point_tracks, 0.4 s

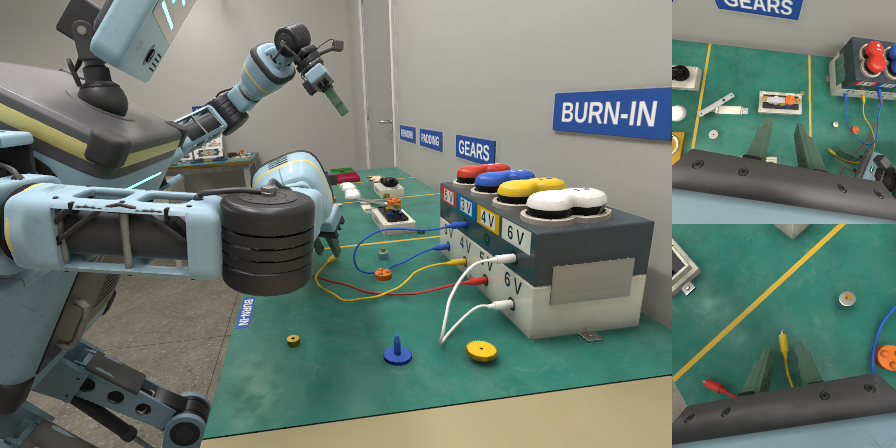R -17 55 859, 29 64 71, 90 7 -44, 31. L 18 -292 1025, 60 78 20, -7 29 -95, 31. Base. Camera 333, -8 -95 -29
0: (307.9, 211.5, 0.774)
1: (316.6, 247.4, 0.870)
2: (337.5, 249.7, 0.848)
10: (313.5, 69.6, 1.002)
11: (341.5, 109.5, 1.001)
12: (342.5, 109.1, 1.049)
base: (0.000, 0.000, 0.000)

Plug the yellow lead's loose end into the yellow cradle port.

0: (308.3, 211.6, 0.781)
1: (319.1, 247.6, 0.875)
2: (337.2, 249.6, 0.855)
